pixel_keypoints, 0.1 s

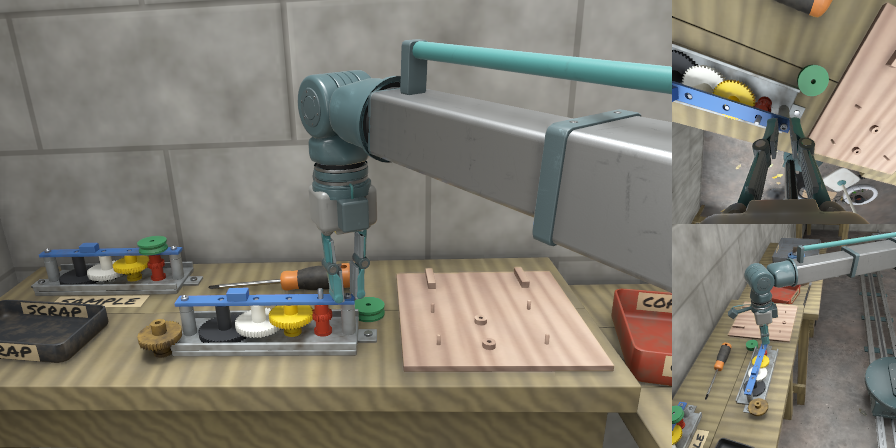R 14 79 692, 5 94 35, 95 -15 28, 15. Base. Camera 381, -5 -94 -35

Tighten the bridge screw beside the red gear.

R505456500497595499522588500 B500500500
